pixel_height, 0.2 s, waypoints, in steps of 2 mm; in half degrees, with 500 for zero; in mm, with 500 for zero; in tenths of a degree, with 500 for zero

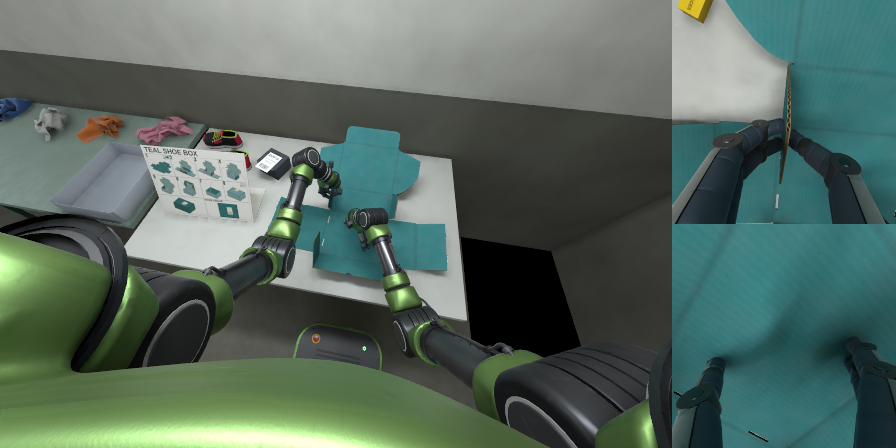R 84 851 443, 0 100 0, 56 0 -83, 126, tips 0 -75 146, 12 74 147, -12 74 147. L -22 763 589, 4 98 19, 98 0 -20, 0, tips 0 8 145, 12 -7 146, -12 -7 146. Base. Camera 1648, 0 87 50, 100 0 0

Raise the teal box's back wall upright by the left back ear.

R355235394500500500492t500505501i500494503m500491503 L327203439507501498500t500487493i500513494m500509496 B500500500
